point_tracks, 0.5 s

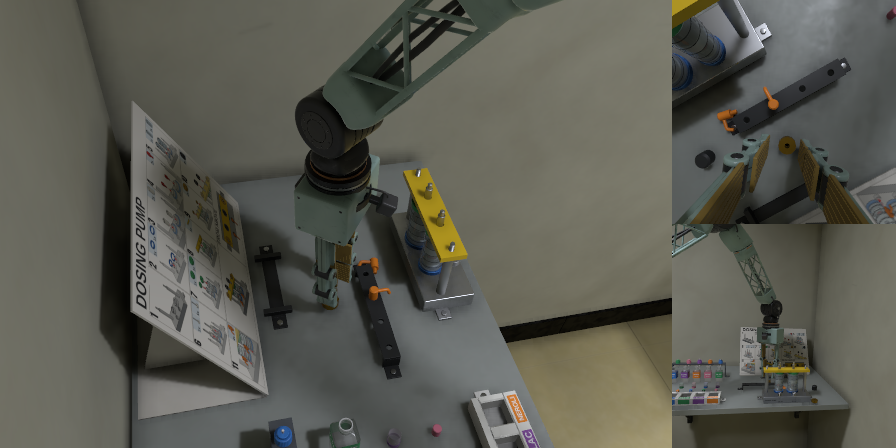R -2 94 1042, -2 68 73, -42 66 -63, 45. Base. Camera 885, 4 -68 -73
0: (335.2, 230.8, 0.954)
1: (341.9, 266.1, 1.062)
2: (325.2, 294.3, 1.021)
base: (0.000, 0.000, 0.000)

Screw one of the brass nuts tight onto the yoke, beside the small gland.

0: (332.2, 235.4, 0.957)
1: (337.5, 270.3, 1.065)
2: (322.2, 298.9, 1.023)
